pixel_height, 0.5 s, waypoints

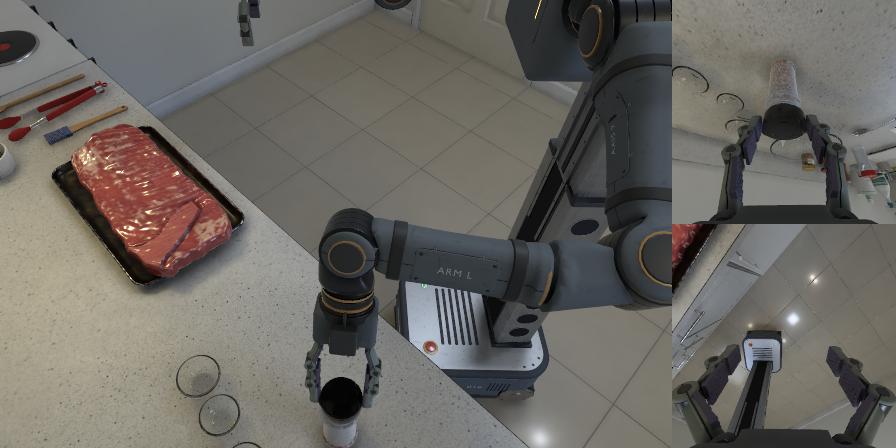R -188 586 1022, 0 100 0, 2 0 100, 106. L 6 663 242, -4 91 -42, 99 0 -11, 58. Camera 817, 0 78 63, 100 0 0

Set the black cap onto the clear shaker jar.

R251030231500500500500 L340391149500500500492
